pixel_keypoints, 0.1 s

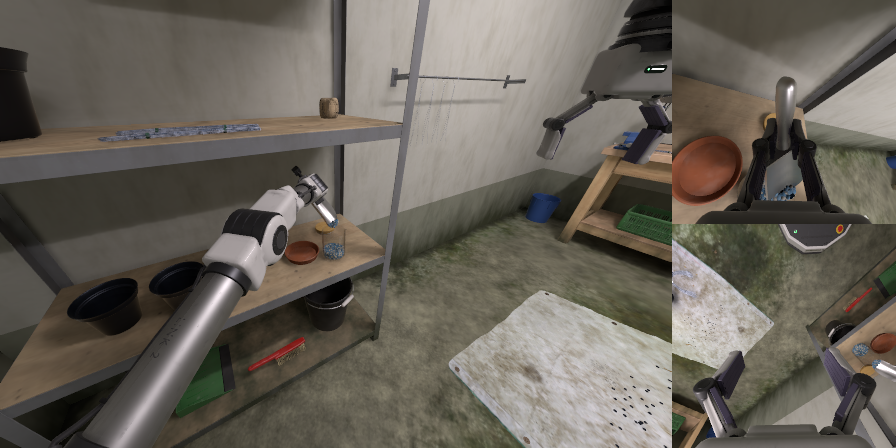R 372 -95 333, 0 87 50, -97 -13 23, 96. L -96 -115 899, -13 -2 99, 80 -59 9, 16. Camera 617, 0 -86 -50

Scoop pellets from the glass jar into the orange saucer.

R802256500797408500702400500 L468452505471456504467461506
